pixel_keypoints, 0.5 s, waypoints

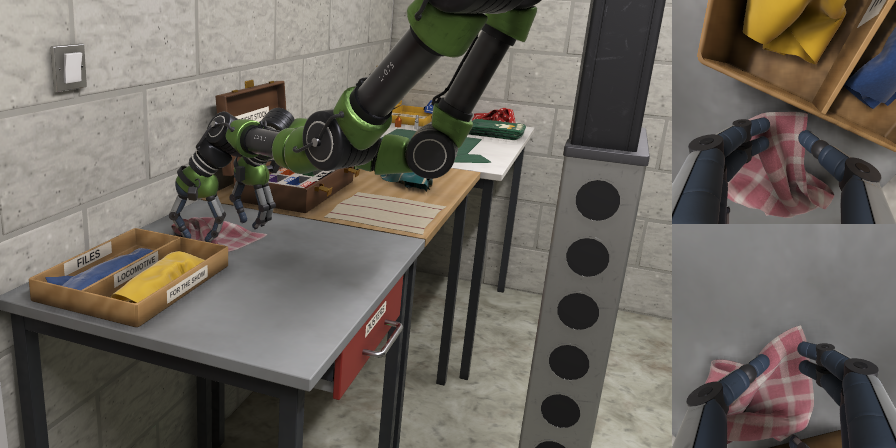R -198 -12 1653, -4 94 33, 81 22 -55, 31, tips 0 -24 145, 12 23 146, -12 23 147. L -299 22 1536, -4 94 32, -100 -5 1, 31, tips 0 25 146, 12 -24 146, -12 -23 147. Base. Camera 1381, 5 -94 -33

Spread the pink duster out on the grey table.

R415423501405492502424500500t500501500i500500500m500501500 L361441505350519505376520506t500500500i500499500m500499501 B500500500
